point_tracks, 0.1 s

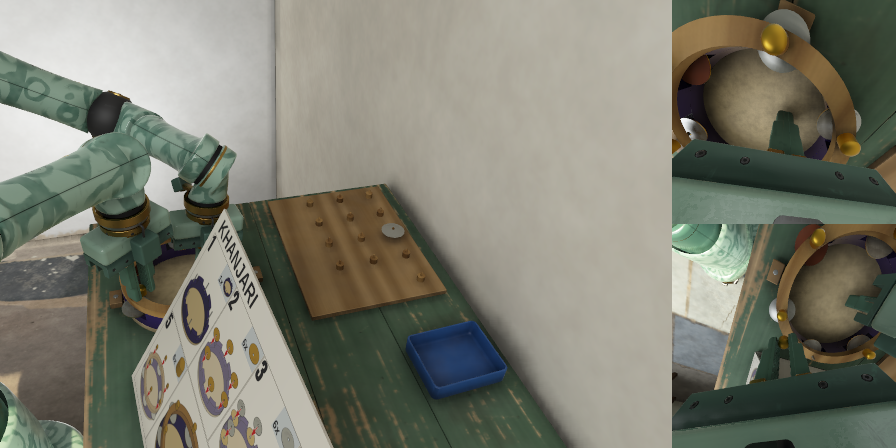R -284 92 804, -5 78 63, 56 -50 66, 14. L -224 84 944, -15 84 53, 88 -13 45, 0. Base. Camera 676, 6 -78 -62
0: (124.5, 221.8, 0.729)
1: (130.3, 293.0, 0.793)
2: (148.9, 279.6, 0.815)
10: (205.2, 212.9, 0.881)
11: (209.3, 271.4, 0.949)
12: (197.7, 273.4, 0.940)
base: (0.000, 0.000, 0.000)

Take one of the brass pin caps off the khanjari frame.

0: (108.8, 249.4, 0.718)
1: (119.0, 316.6, 0.786)
2: (130.4, 308.3, 0.799)
10: (206.0, 216.9, 0.886)
11: (209.9, 274.8, 0.954)
12: (198.3, 276.8, 0.945)
